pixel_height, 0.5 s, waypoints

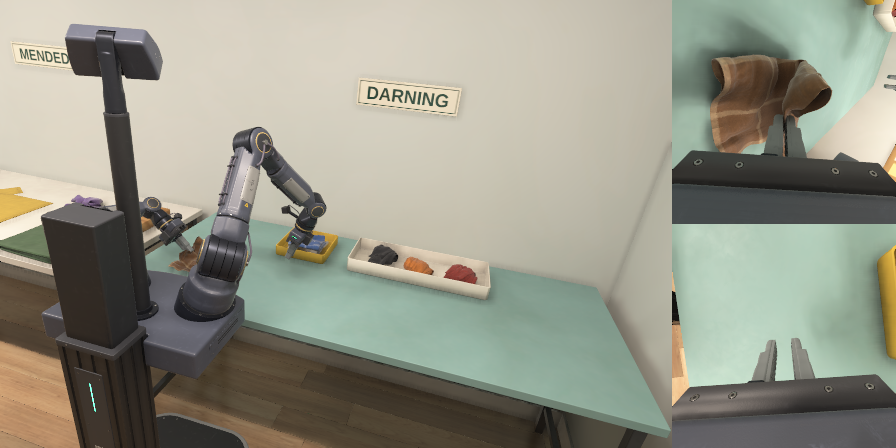R -112 720 1369, -35 93 13, 33 0 94, 18. L -517 796 1487, 72 65 -26, 60 -76 -23, 3. Base. Camera 861, 3 40 92, 100 -8 0

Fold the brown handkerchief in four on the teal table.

R289253141 L185254038495500489502 B500500500
